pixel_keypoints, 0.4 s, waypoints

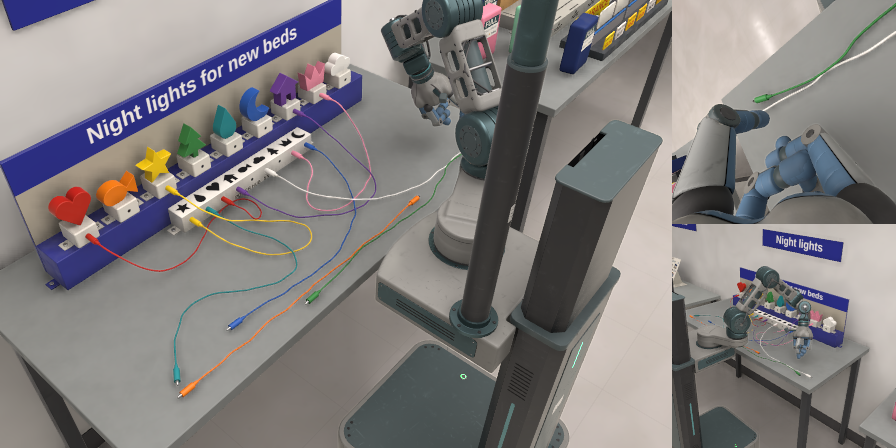R 300 -270 1773, 48 65 59, -78 2 62, 19, tips 0 -39 157, -16 0 128, 0 -1 144, 22 0 96. Base. Camera 1056, 0 -74 -67

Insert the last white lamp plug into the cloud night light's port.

R618294529641346523634346520t500499499i499500499m500493494r501500502 B500500500
